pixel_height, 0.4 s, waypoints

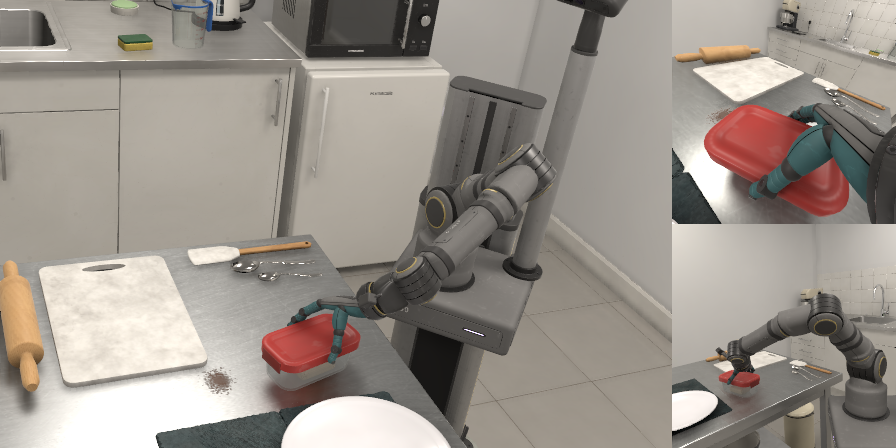R 79 897 1187, -42 83 -37, -64 2 77, 81, tips 14 -14 101, 18 95 101, 3 92 104. Camera 956, 6 49 87, 99 -13 0

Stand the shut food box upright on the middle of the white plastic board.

R313329085500500500499t499505501i500495502m501493502
